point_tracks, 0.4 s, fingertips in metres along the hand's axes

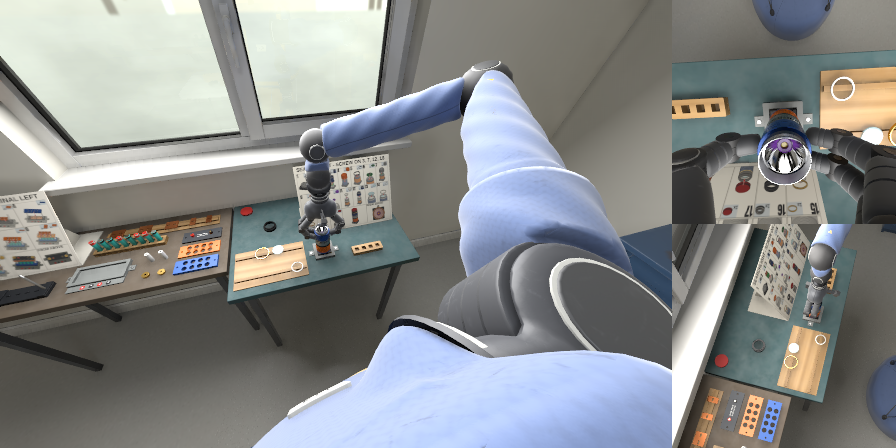R -53 39 864, 0 69 72, -99 10 -9, 49, tips 0 -37 163, 15 34 160, -15 35 161. Head -35 46. Camera 764, 0 -69 -72
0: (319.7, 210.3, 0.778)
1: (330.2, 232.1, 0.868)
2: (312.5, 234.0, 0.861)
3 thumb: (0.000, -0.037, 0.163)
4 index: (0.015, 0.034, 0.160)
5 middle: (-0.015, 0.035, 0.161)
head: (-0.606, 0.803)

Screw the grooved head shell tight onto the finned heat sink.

0: (319.4, 210.2, 0.777)
1: (326.4, 236.2, 0.853)
2: (315.7, 229.9, 0.875)
3 thumb: (0.000, -0.029, 0.161)
4 index: (0.015, 0.028, 0.159)
5 middle: (-0.015, 0.028, 0.159)
head: (-0.604, 0.803)
